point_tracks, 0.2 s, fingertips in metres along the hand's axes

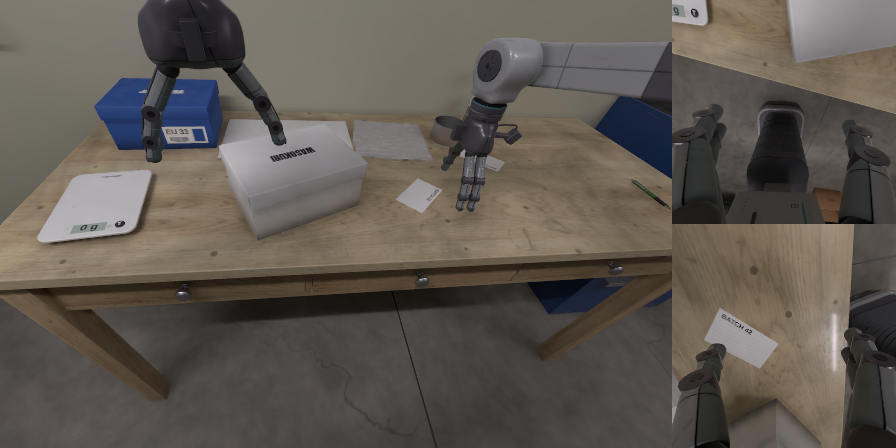R 264 -91 632, -7 73 68, 0 68 -73, 126, tips 0 -75 146, 12 74 147, -12 74 147. L -148 -106 361, -8 70 71, 95 -17 28, 126, tips 0 75 145, 12 -74 147, -12 -74 147. Camera 469, 7 -70 -71
0: (476.3, 130.3, 0.550)
1: (445.1, 164.2, 0.686)
2: (465.5, 202.8, 0.579)
3 thumb: (0.000, -0.075, 0.146)
4 index: (0.012, 0.074, 0.147)
5 middle: (-0.012, 0.074, 0.147)
10: (191.5, 25.6, 0.277)
11: (275.9, 133.8, 0.381)
12: (153.0, 144.6, 0.341)
13 thumb: (0.000, 0.075, 0.145)
14 index: (0.012, -0.074, 0.147)
15 middle: (-0.012, -0.074, 0.147)

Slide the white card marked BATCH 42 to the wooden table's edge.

0: (469.0, 141.2, 0.572)
1: (435.5, 172.0, 0.706)
2: (463.8, 210.6, 0.602)
10: (191.2, 25.7, 0.277)
11: (275.8, 133.8, 0.381)
12: (152.9, 144.7, 0.341)
